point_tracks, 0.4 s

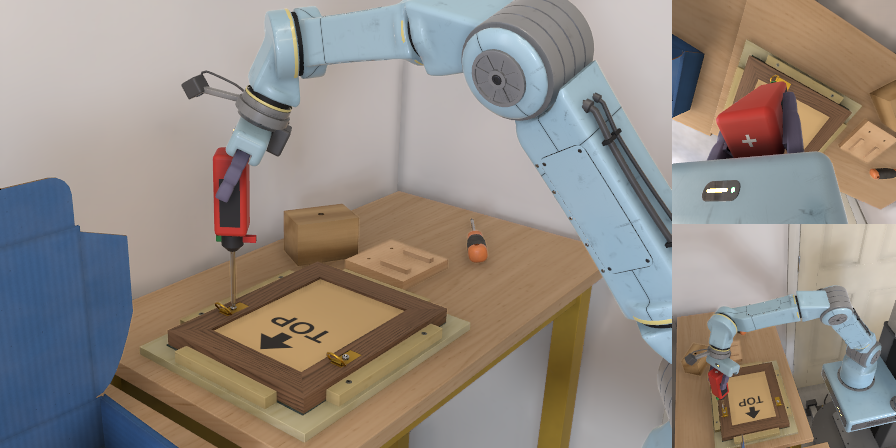R -136 -58 1085, -45 83 34, 2 -37 93, 41. Camera 543, 2 -93 -37
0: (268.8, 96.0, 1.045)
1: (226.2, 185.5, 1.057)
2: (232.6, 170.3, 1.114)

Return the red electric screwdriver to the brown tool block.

0: (268.1, 85.2, 1.042)
1: (226.9, 174.4, 1.058)
2: (232.1, 162.0, 1.106)
